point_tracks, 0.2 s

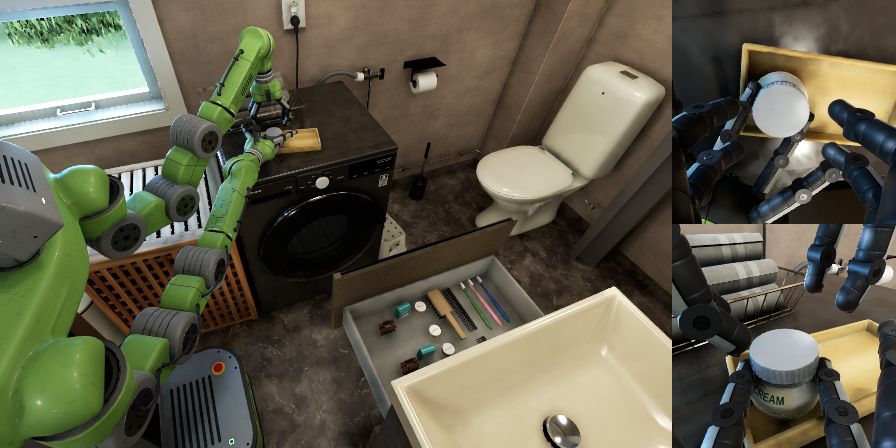R -213 -300 1204, 22 -62 75, 97 18 -14, 126, tips 18 -97 133, 18 76 147, -18 32 158, -18 -31 158. L -209 -336 1179, 3 61 79, 96 -24 15, 63, tips 19 39 146, 18 -40 146, -18 -39 146, -18 39 147. Camera 1063, 2 -66 -75
0: (257.7, 150.4, 1.114)
1: (250.9, 130.4, 1.214)
2: (292.3, 136.7, 1.194)
3: (0.018, -0.097, 0.133)
4: (0.018, 0.076, 0.147)
5: (-0.018, 0.032, 0.158)
6: (-0.018, -0.031, 0.158)
10: (264.8, 87.1, 1.084)
11: (283.7, 118.0, 1.185)
12: (258.9, 122.9, 1.172)
13: (0.019, 0.039, 0.146)
14: (0.018, -0.040, 0.146)
15: (-0.018, -0.039, 0.146)
16: (-0.018, 0.039, 0.147)

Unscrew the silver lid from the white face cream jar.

0: (257.9, 150.5, 1.115)
1: (251.1, 130.7, 1.215)
2: (292.5, 136.9, 1.195)
3: (0.018, -0.098, 0.133)
4: (0.018, 0.077, 0.147)
5: (-0.018, -0.024, 0.141)
6: (-0.018, 0.031, 0.136)
10: (267.2, 93.5, 1.107)
11: (283.4, 124.7, 1.205)
12: (261.4, 128.4, 1.192)
13: (0.019, 0.034, 0.146)
14: (0.018, -0.035, 0.146)
15: (-0.018, -0.034, 0.146)
16: (-0.018, 0.034, 0.147)
